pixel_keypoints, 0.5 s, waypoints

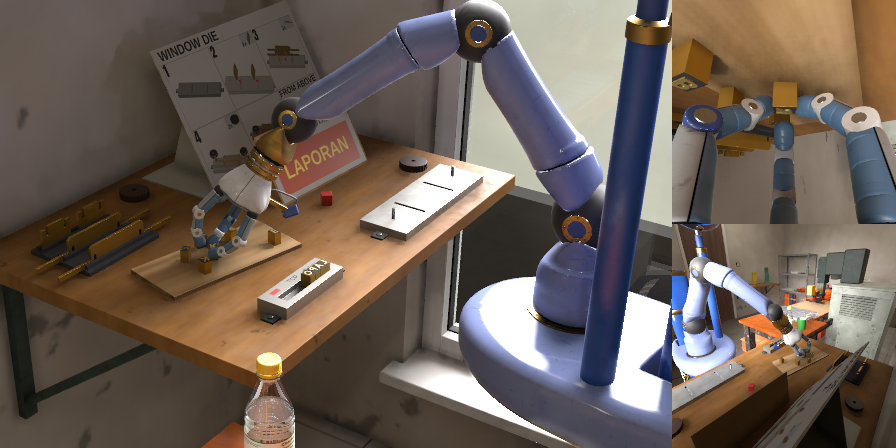R -210 33 1854, -57 79 22, -14 17 -98, 17, tips 0 -18 146, 15 10 146, -12 7 144. Base. Camera 911, 2 -89 -45

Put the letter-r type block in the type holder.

R414416491375502488372505496t500506499i494494498m503499500 B500500500
